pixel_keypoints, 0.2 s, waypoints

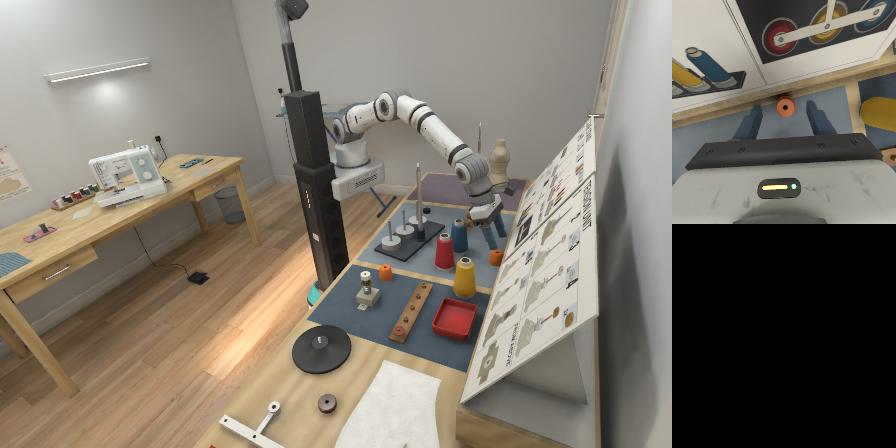R 469 45 1048, 42 88 21, -64 45 -62, 64. Base. Camera 1493, -15 -86 -48

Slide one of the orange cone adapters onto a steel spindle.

R646469503 B500500500
